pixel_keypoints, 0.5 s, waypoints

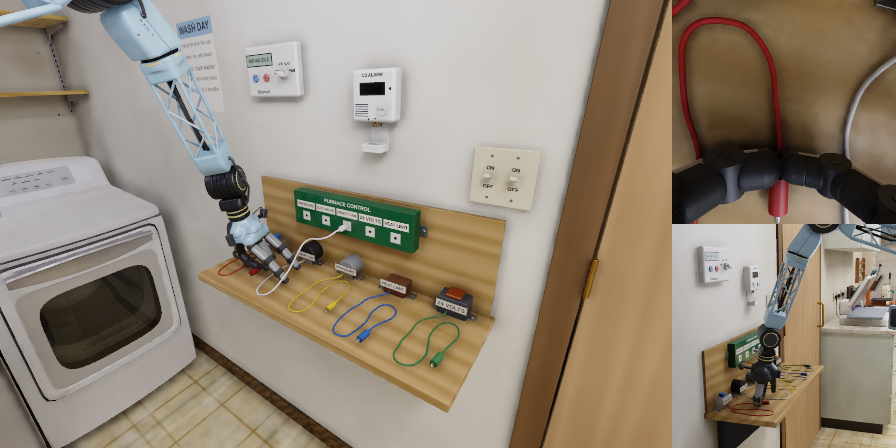R -224 131 1010, 21 86 46, 86 6 -51, 0, tips 0 -15 157, 30 116 164, 0 7 160, -30 116 164. Camera 504, -4 -92 -38

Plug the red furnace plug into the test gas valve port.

R403491469415544471420545471t500504498i500485510m500492496r500485510
